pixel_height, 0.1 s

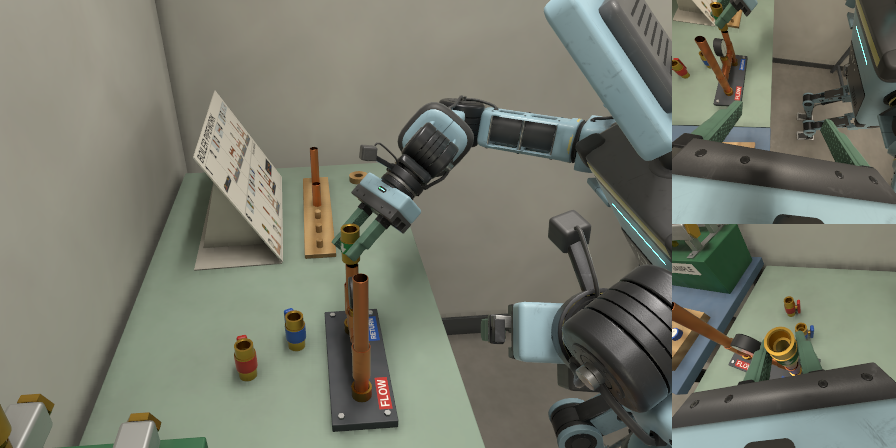R 2 500 754, -67 61 -42, -52 1 85, 32. L 203 389 419, 8 66 74, 99 0 -10, 110. Base. Camera 698, -2 52 86, 100 3 0

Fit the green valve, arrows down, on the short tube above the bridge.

R347247196500500500468 L549332309 B500500500
